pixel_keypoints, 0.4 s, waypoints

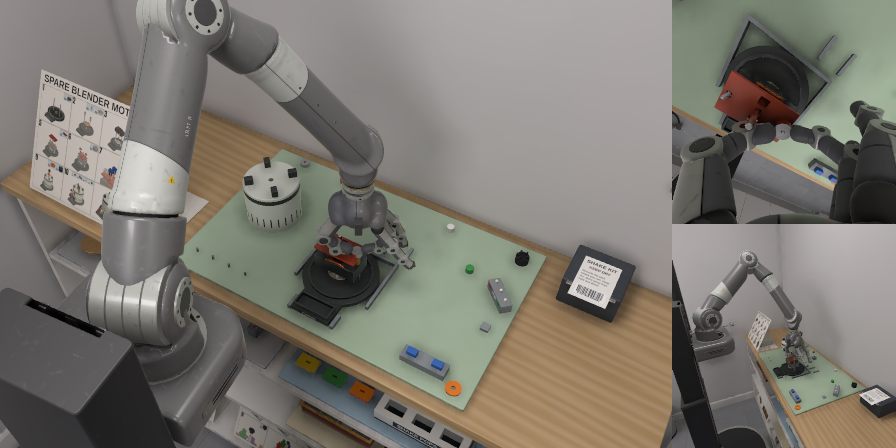R 44 57 1421, 2 68 73, 100 -1 -2, 16, tips 0 -22 157, 30 95 176, 0 17 159, -30 104 173. Base. Camera 1197, -2 -68 -73

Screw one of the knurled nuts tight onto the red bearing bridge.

R521479502512549494528532509t500494500i500504498m500506500r500505497
